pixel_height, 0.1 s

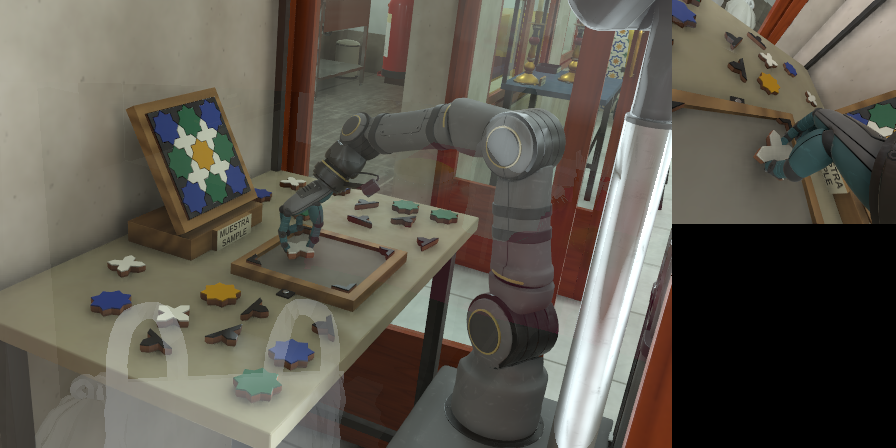R -25 489 1109, 0 100 0, -95 0 -32, 15, tips 13 20 104, 12 57 105, 6 38 53. Base. Camera 533, 3 37 93, 100 -8 0

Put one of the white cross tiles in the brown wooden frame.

R297251033500500500485t501511498i502489497m500500500 B500500500
